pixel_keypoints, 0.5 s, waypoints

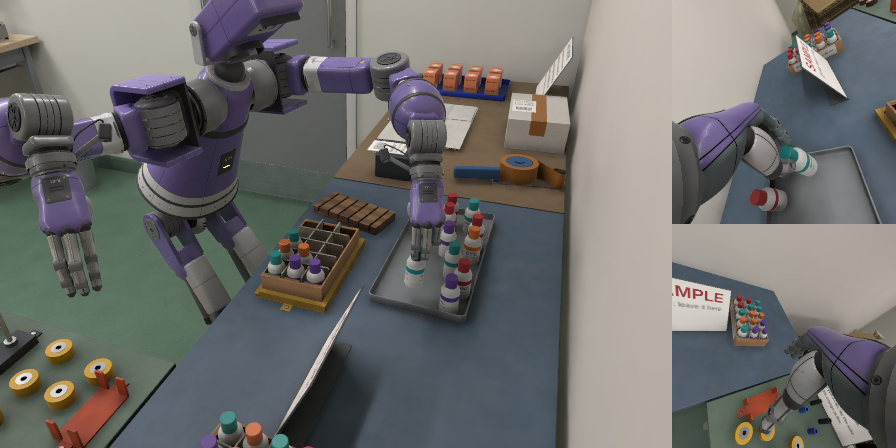R -370 57 800, 2 85 53, 40 48 -78, 96, tips 15 -12 123, 21 106 124, 4 106 125, -13 107 122. L 164 51 1059, 3 85 53, 2 -53 85, 17, tips 15 -31 124, 24 -64 125, 6 -61 126, -10 -40 63. Base. Camera 741, -2 -85 -53

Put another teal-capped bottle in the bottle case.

R232451500 L535417547535491537534498551t501486496i499506498m500508497r500499495 B500500500
